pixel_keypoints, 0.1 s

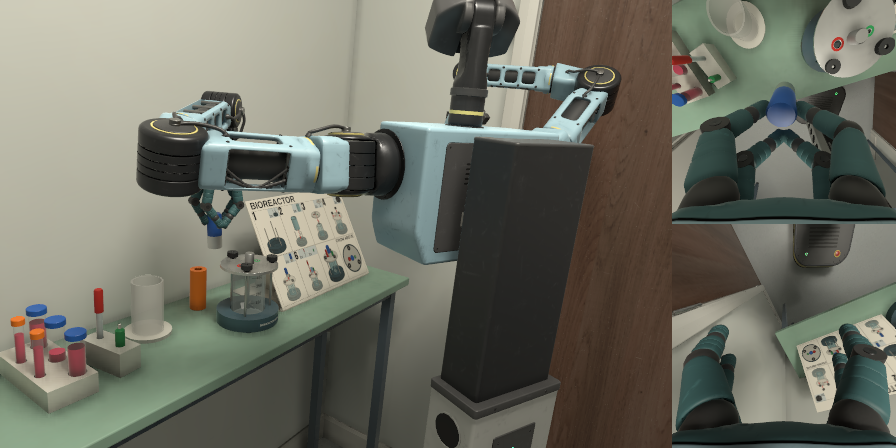R 323 -175 1353, -8 97 24, -86 6 -51, 112, tips 19 -66 131, 19 66 131, -19 66 131, -19 -66 131. L -240 -9 1027, -8 97 24, 81 -7 58, 22, tips 19 17 130, 19 -21 131, -19 -4 131, -19 4 131. Base. Camera 546, 8 -97 -24

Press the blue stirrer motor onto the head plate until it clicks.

R624334500636402500600402500 L403401561408482556397483565t500467480i500551457m500545451r500454451 B500500500
